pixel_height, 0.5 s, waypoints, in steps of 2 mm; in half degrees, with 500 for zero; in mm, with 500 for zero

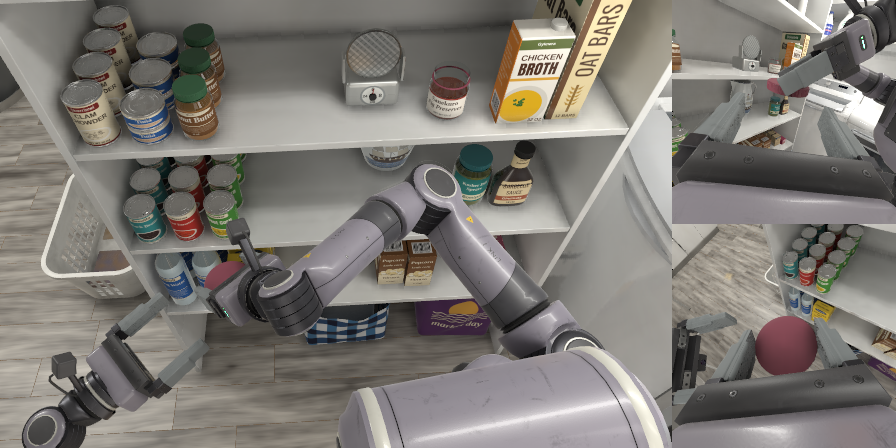R -172 666 397, -54 64 54, 71 0 70, 74. L -240 693 334, 71 -14 69, 70 0 -72, 94. Camera 1895, -1 80 60, 100 1 0

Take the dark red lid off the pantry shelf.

R226277614500500500490 L228284610500500500500
